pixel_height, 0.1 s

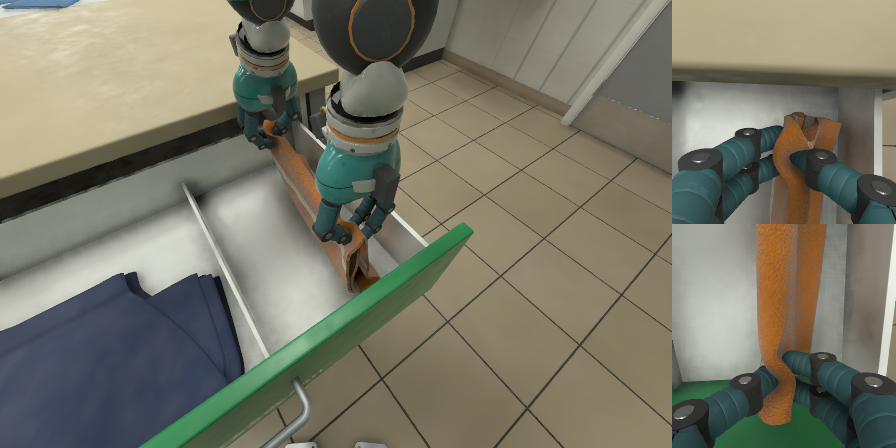R 22 284 193, 0 100 0, 82 0 57, 1, tips 0 -12 144, 12 7 145, -12 7 146. L -116 284 396, -19 94 28, 83 -1 56, 1, tips 0 12 145, 12 -6 147, -12 -7 146. Base. Head 0 54. Camera 423, 0 81 58, 100 0 0

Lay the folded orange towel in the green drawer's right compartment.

R346237129500500500499t500522488i500486493m500483491 L266141129499500500499t500475486i500521489m500519490 E500499
